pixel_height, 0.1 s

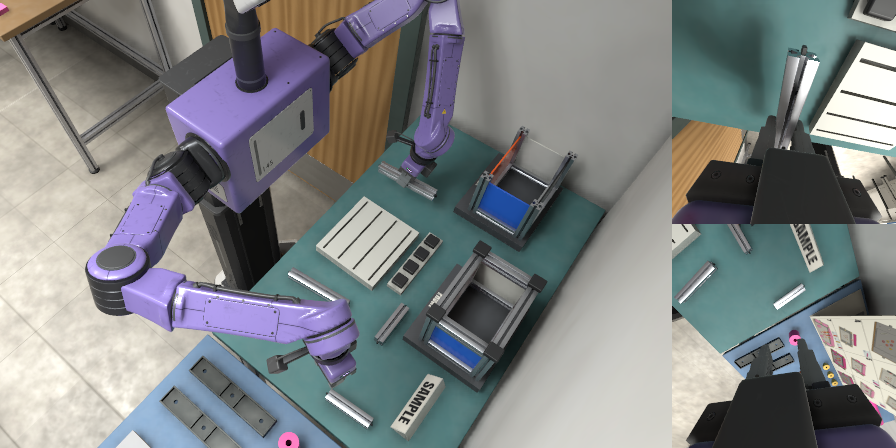R -2 941 287, 1 100 0, 53 0 -84, 38. L 203 1138 872, -19 97 15, -60 1 -80, 25. Base. Camera 1239, 1 84 54, 100 -1 0

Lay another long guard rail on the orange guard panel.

R329368297 L430167139498456495476 B500500500
